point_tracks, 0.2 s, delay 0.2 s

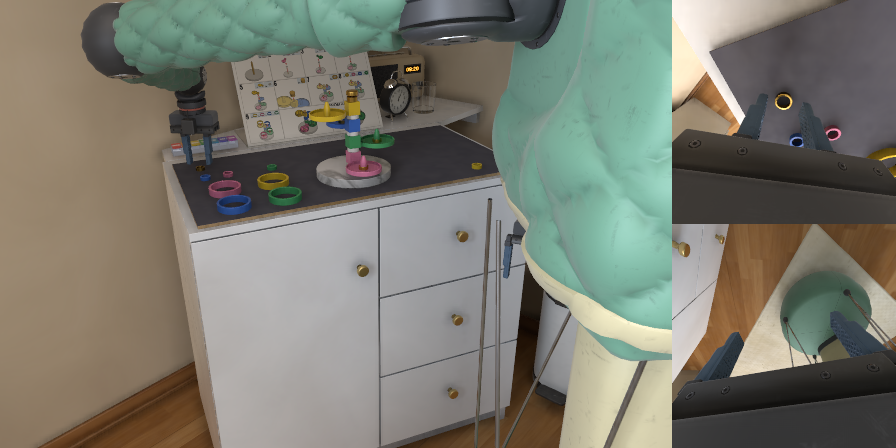R 428 115 1311, -4 96 28, 90 16 -42, 110. L -346 -164 1543, 4 91 42, 99 4 -16, 41. Camera 1329, -3 -91 -42
0: (541.9, 222.8, 1.278)
1: (503.7, 270.6, 1.338)
2: (566.0, 282.5, 1.284)
10: (191.9, 111.5, 1.493)
11: (209.8, 158.4, 1.539)
12: (186.9, 157.9, 1.548)

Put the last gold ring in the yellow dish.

0: (541.9, 222.8, 1.278)
1: (503.6, 270.6, 1.338)
2: (566.0, 282.5, 1.284)
10: (192.7, 117.8, 1.499)
11: (206.0, 164.2, 1.547)
12: (191.9, 163.8, 1.553)
